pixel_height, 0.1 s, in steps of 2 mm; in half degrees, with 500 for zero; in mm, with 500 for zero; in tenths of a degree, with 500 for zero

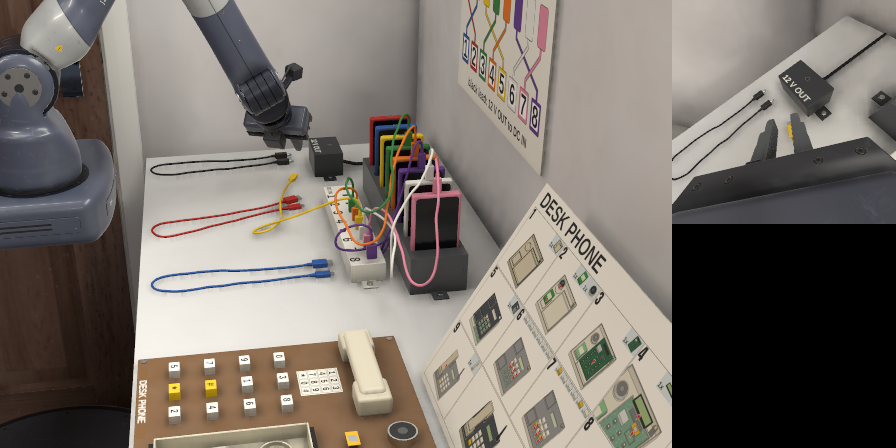R -93 655 1671, 17 70 69, 97 0 -24, 21. Base. Camera 1535, 0 44 90, 100 1 0

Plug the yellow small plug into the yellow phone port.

R289143438500500500500 B500500500
